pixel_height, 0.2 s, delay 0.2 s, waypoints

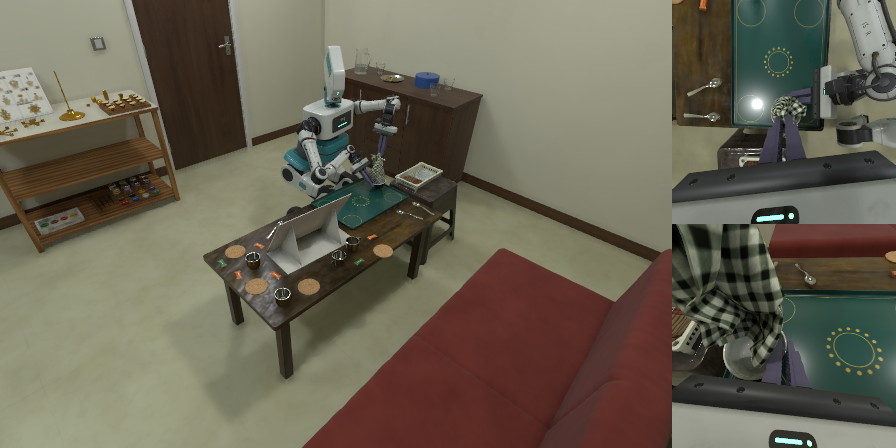R 253 1196 2047, 59 66 -46, -71 16 -68, 7. L 287 996 2083, -13 98 -17, -81 0 59, 7. Base. Camera 1245, 1 59 81, 100 -2 0

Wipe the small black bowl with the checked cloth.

R372183058500492501493 L380152248500501499499 B500500500
